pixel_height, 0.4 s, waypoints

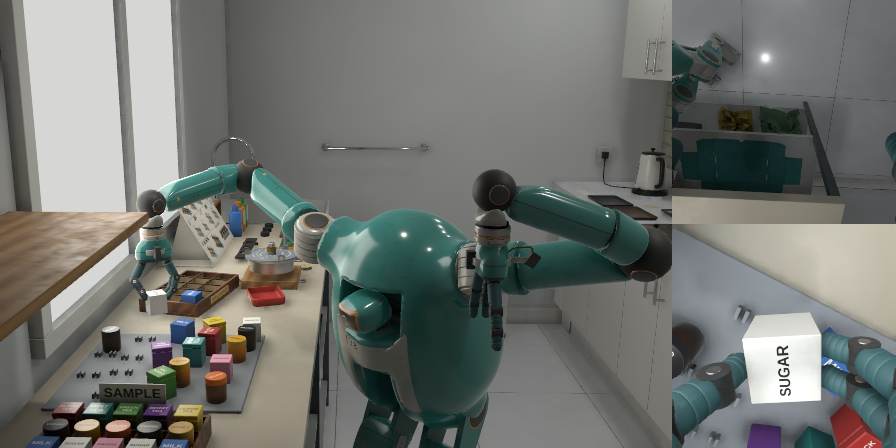R -460 591 1759, 0 100 0, 88 0 48, 40, tips 0 -29 145, 12 28 147, -12 28 147. L 263 449 1173, 0 100 0, -1 0 -100, 126, tips 0 75 145, 12 -74 147, -12 -74 147. Base. Camera 722, 0 23 97, 100 0 0

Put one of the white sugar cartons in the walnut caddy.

R168283135501565500485t500508498i500494499m500494498 L487324273500500500500 B500500500
